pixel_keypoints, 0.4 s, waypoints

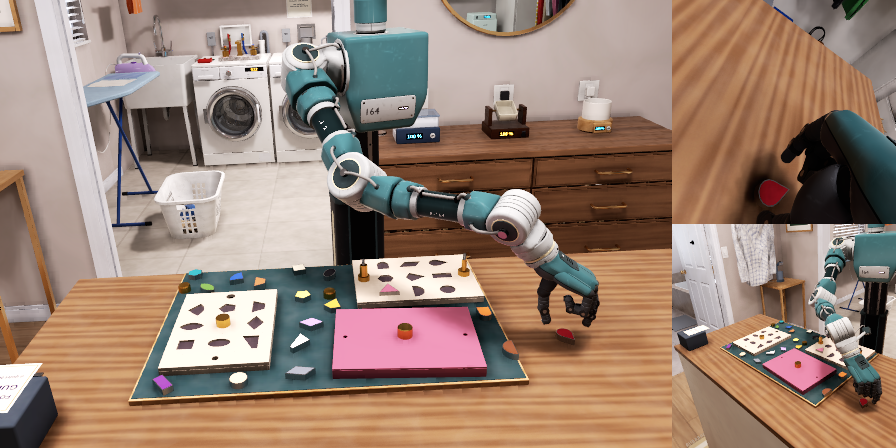R 403 165 1041, 5 91 40, 98 3 -19, 33, tips 15 14 124, 15 80 125, 6 44 75, -10 40 66, -21 39 59. Base. Camera 1495, -4 -92 -39

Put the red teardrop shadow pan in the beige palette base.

R735564501714654500740656503t500507500i500493500r500500500l500500500 B500500500
